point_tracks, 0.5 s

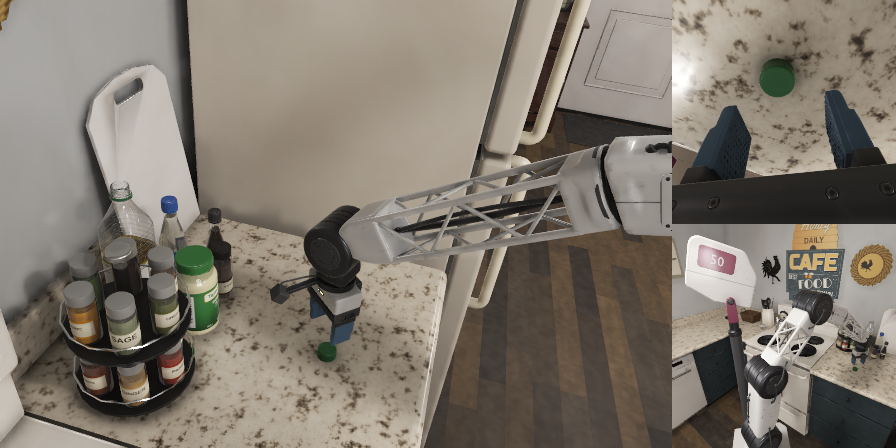R -11 180 1025, -10 81 57, -51 -54 67, 62. Camera 816, 9 -81 -58
0: (335.5, 271.6, 0.956)
1: (340.7, 337.2, 0.997)
2: (318.0, 307.5, 1.053)

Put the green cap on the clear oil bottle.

0: (334.4, 277.6, 0.960)
1: (340.3, 342.6, 1.001)
2: (317.5, 312.9, 1.056)
